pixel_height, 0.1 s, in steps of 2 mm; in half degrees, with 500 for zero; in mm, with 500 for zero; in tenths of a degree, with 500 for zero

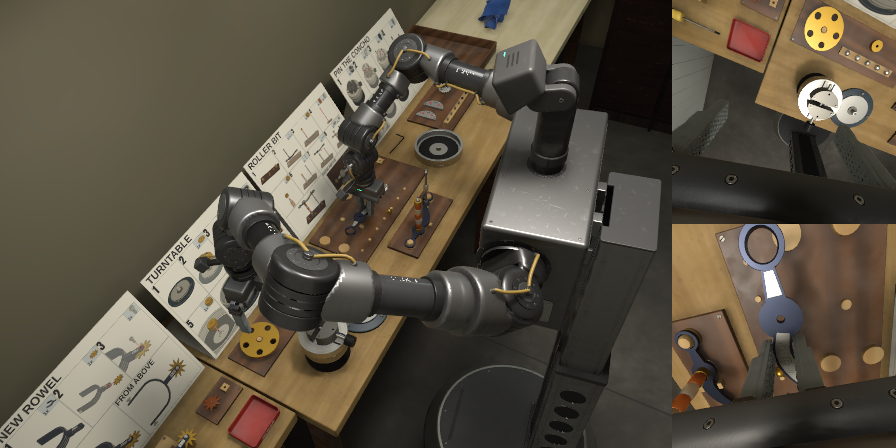R -65 1314 1195, -1 100 0, -86 -1 51, 19. L -283 1031 700, 0 100 0, 36 0 93, 110. Base. Camera 2261, -9 75 66, 99 12 0

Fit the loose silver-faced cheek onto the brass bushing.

R382199489500500499481 L258302615500500500500 B500500500
